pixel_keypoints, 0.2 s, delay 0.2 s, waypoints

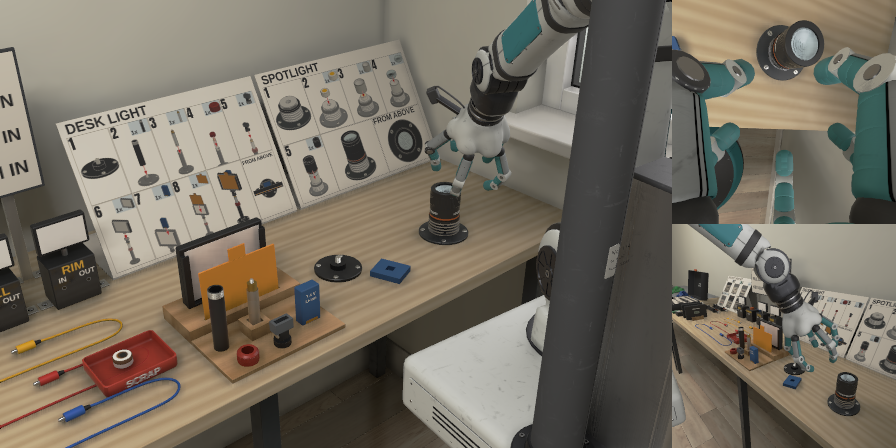R 231 -101 1354, -7 53 85, 99 10 2, 84, tips 0 -50 146, 48 -16 147, 29 41 147, -29 41 146, -48 -16 147. Base. Camera 753, -2 -88 -48

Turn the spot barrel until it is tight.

done
